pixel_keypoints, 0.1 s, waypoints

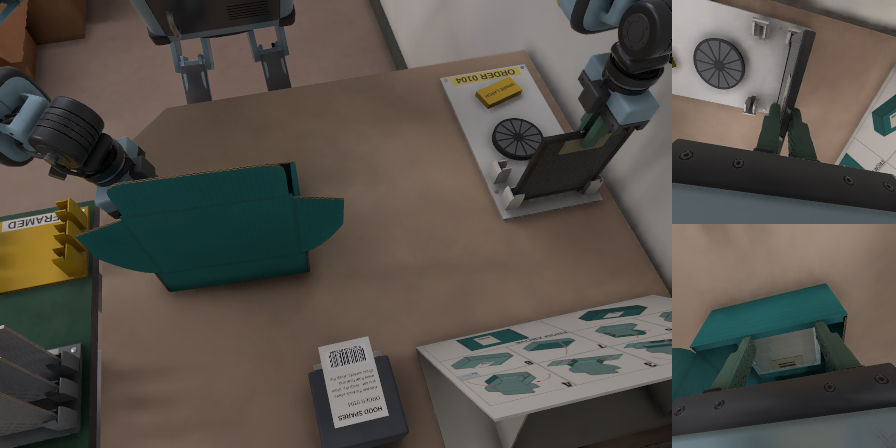R -295 -27 827, 27 44 85, -16 -86 49, 70. L 399 -140 790, 0 49 87, 22 85 -48, 11. Base. Camera 799, 0 -50 -87

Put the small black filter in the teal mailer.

R279420510323510509325448507 L786286500752379502745360499 B500500500
